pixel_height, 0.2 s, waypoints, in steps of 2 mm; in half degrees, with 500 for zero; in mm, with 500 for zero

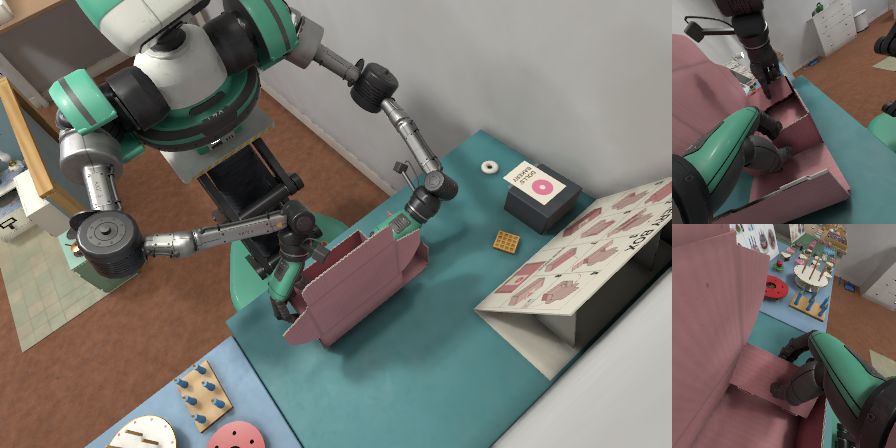R -216 830 348, 24 95 -21, -78 6 -62, 33, tips 15 22 125, 24 70 126, 7 70 125, -10 41 64, -21 39 58. L -51 858 491, -34 94 -9, 74 33 58, 0, tips 16 -41 123, 24 -53 126, 6 -52 126, -10 -42 56, -22 -42 51. Camera 1633, -14 82 56, 98 17 0

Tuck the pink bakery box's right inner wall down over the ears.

R304309401500501500493t500507498i500496499m499497499r500500500l500500500 L377253384500499501500t505463478i494522489m499520487r500500500l501500500
